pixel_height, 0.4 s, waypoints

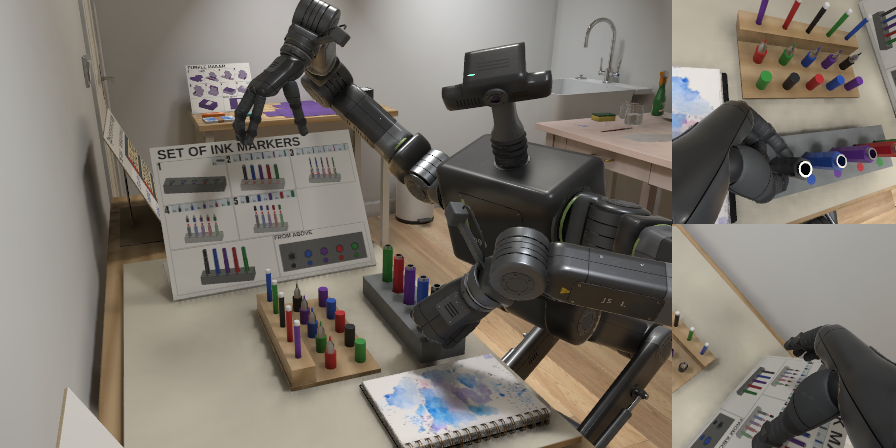R -113 221 1065, 0 100 0, -81 0 -58, 96, tips 15 -12 123, 21 106 124, 4 106 125, -13 107 122, -28 104 102. L 143 456 820, 6 54 84, 83 -50 26, 2, tips 0 -32 123, 16 -54 124, 7 -45 63, -10 -43 56, -22 -42 52. Base. Camera 536, -1 35 94, 100 2 0

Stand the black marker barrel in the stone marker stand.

R275133315 L430313076500500500498t506488498i502510496m500500500r500500500l501501500 B500500500
